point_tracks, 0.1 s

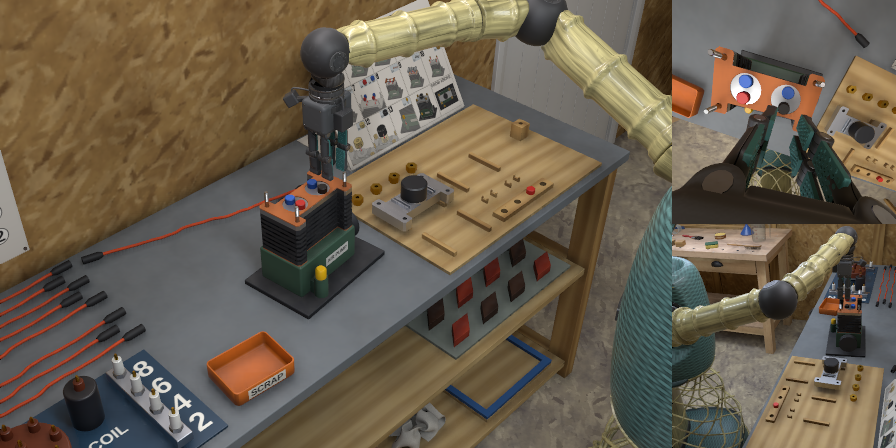R -14 -115 1672, 2 78 62, 64 -48 59, 28. Camera 1197, -1 -79 -62
0: (326.0, 107.3, 1.597)
1: (319.2, 167.8, 1.658)
2: (335.8, 156.5, 1.686)

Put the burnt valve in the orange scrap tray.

0: (324.9, 108.6, 1.596)
1: (317.9, 169.2, 1.656)
2: (334.0, 157.7, 1.685)
